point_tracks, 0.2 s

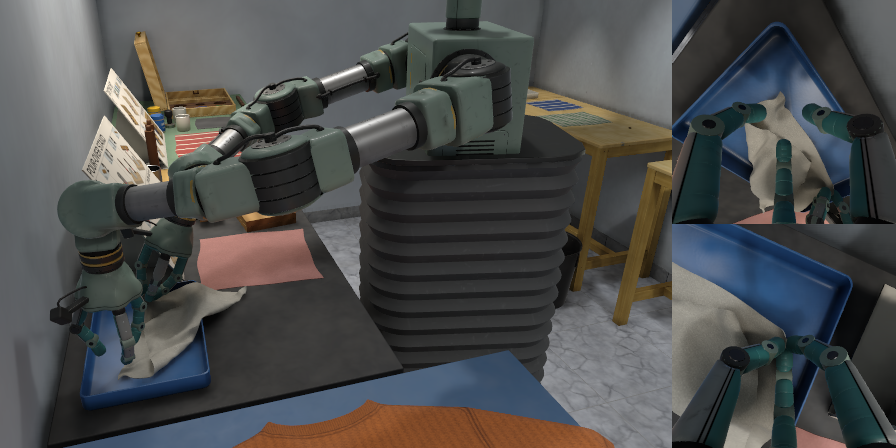R -350 130 1073, -38 91 15, -20 -24 95, 0, tips 0 -7 147, 9 6 148, -6 4 147. L -343 194 899, -1 90 43, -99 5 -12, 42, tips 0 30 147, 25 -14 147, -25 -15 147. Base. Camera 607, -1 -91 -42
0: (171.8, 233.9, 1.056)
1: (149.7, 293.4, 1.064)
2: (150.9, 289.7, 1.083)
3: (0.000, -0.007, 0.147)
4: (0.009, 0.006, 0.148)
5: (-0.006, 0.004, 0.147)
10: (105.9, 280.4, 0.847)
11: (98.3, 346.5, 0.896)
12: (139.0, 343.6, 0.903)
13: (0.000, 0.030, 0.147)
14: (0.025, -0.014, 0.147)
15: (-0.025, -0.015, 0.147)
base: (0.000, 0.000, 0.000)

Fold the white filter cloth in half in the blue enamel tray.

0: (171.8, 234.0, 1.056)
1: (149.6, 293.8, 1.062)
2: (151.0, 289.4, 1.085)
3: (0.000, 0.007, 0.140)
4: (-0.011, -0.005, 0.135)
5: (0.009, -0.006, 0.136)
10: (109.8, 296.4, 0.860)
11: (102.1, 360.9, 0.909)
12: (142.3, 357.9, 0.916)
13: (0.000, 0.030, 0.146)
